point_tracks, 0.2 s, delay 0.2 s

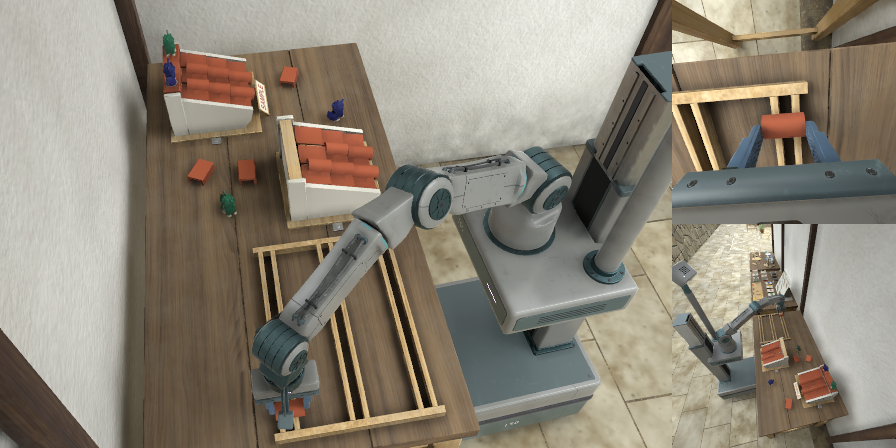R -87 330 1170, 0 62 79, -98 14 -11, 53. Base. Camera 1169, 1 -62 -79
0: (283.6, 374.9, 1.076)
1: (307.6, 399.7, 1.174)
2: (267.8, 406.4, 1.166)
base: (0.000, 0.000, 0.000)

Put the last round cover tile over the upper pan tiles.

0: (285.8, 340.4, 1.062)
1: (305.9, 369.4, 1.159)
2: (271.7, 374.7, 1.152)
